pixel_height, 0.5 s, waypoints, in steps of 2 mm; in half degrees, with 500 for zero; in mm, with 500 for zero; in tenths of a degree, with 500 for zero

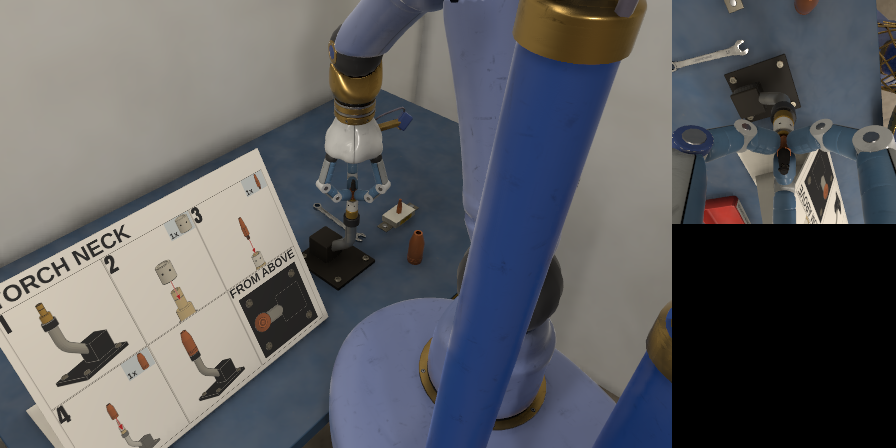R 39 599 773, 2 100 0, -2 0 -100, 7, tips 0 -12 132, 10 6 132, -9 6 132. Base. Camera 1619, 1 65 76, 100 -2 0

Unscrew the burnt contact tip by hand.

R352195510501561500507t500497500i502502500m497501500 B500500500
